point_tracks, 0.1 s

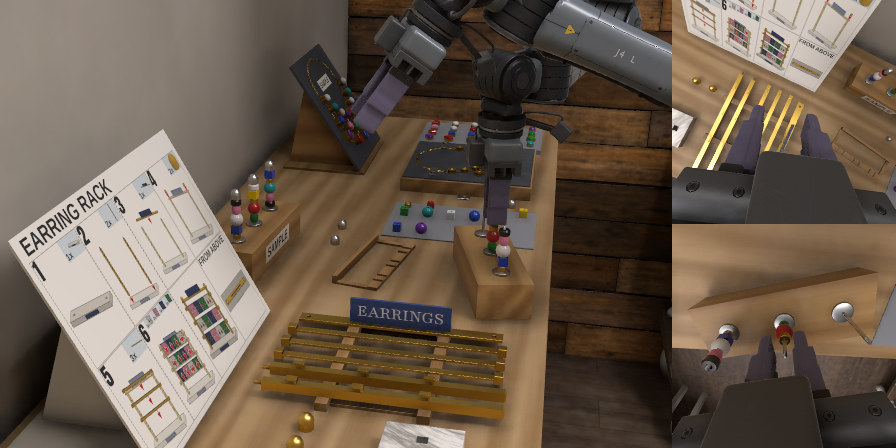R 238 -16 1519, -1 93 36, -3 -36 93, 21. L 38 -135 1251, -58 77 27, -5 -37 93, 40. Base. Camera 655, 1 -93 -36
0: (499.4, 134.8, 1.476)
1: (496.5, 217.1, 1.500)
2: (491.5, 207.5, 1.538)
10: (424.5, 33.4, 1.218)
11: (363.8, 106.9, 1.278)
12: (367.7, 120.0, 1.223)
base: (0.000, 0.000, 0.000)

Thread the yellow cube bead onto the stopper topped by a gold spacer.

0: (502.5, 111.3, 1.479)
1: (499.1, 193.8, 1.503)
2: (494.9, 184.8, 1.541)
10: (424.2, 33.2, 1.218)
11: (363.5, 106.7, 1.279)
12: (367.4, 119.7, 1.223)
